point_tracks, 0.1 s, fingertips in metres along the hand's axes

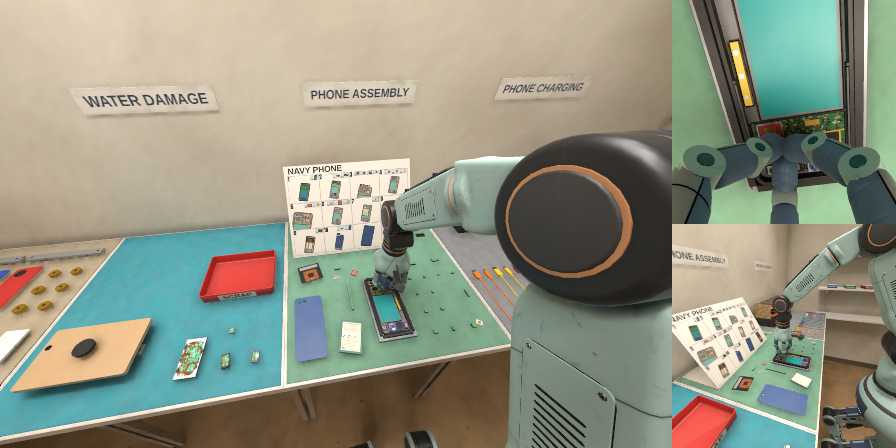R 144 176 649, 1 77 64, -86 -32 39, 1, tips 0 -8 146, 6 4 146, -9 6 147. Base. Camera 576, 0 -77 -64
0: (391.3, 255.6, 0.573)
1: (388.4, 285.3, 0.645)
2: (381.4, 282.2, 0.653)
3 thumb: (0.000, -0.008, 0.146)
4 index: (0.006, 0.004, 0.146)
5 middle: (-0.009, 0.006, 0.147)
base: (0.000, 0.000, 0.000)

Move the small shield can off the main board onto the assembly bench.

0: (391.5, 254.5, 0.570)
1: (388.4, 284.4, 0.642)
2: (381.8, 281.5, 0.650)
3 thumb: (0.000, -0.005, 0.145)
4 index: (0.003, 0.001, 0.144)
5 middle: (-0.003, 0.002, 0.144)
